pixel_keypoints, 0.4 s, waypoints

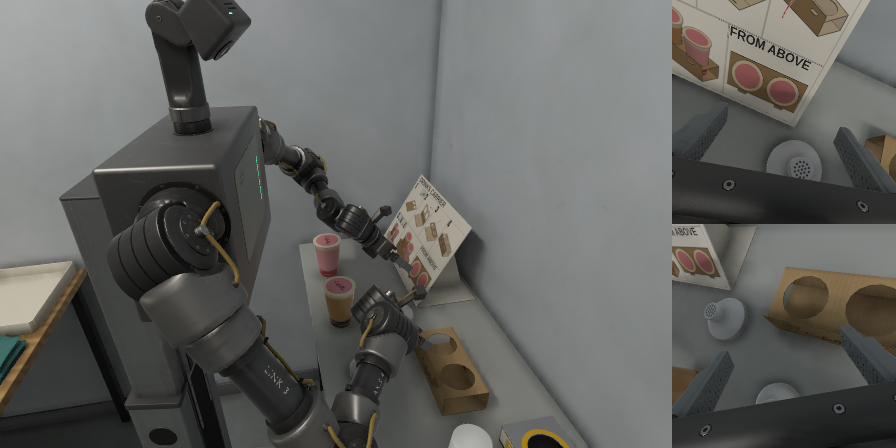R 171 246 1007, 45 38 81, 63 51 -59, 107. L 182 98 1254, 66 50 55, 37 42 -83, 107. Base. Camera 863, -4 -88 -47

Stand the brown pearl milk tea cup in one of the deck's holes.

R530624534534618528576652527 L535503529571546530548516531 B500500500
